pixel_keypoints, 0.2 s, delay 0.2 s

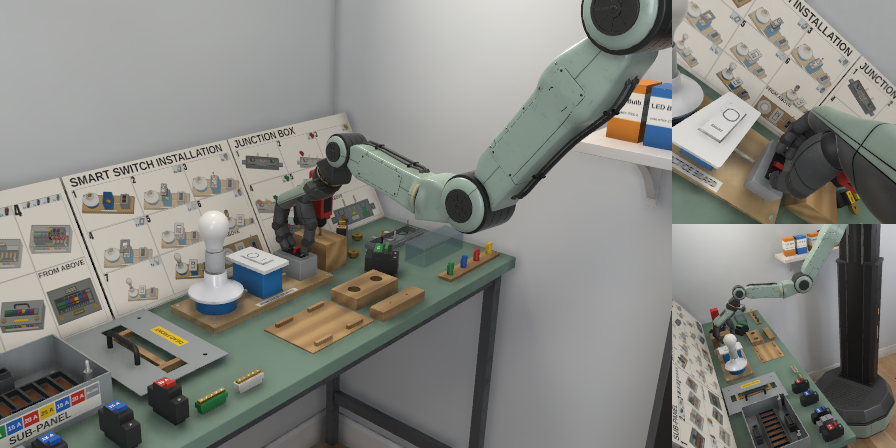R -87 43 1673, -2 94 35, -75 -25 62, 30, tips 20 32 149, 30 81 150, 8 81 150, -13 48 79. Base. Camera 1518, 2 -94 -35

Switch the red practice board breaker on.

R456448504465532502447521505t500499500i500500500m500500500r500500500 B500500500
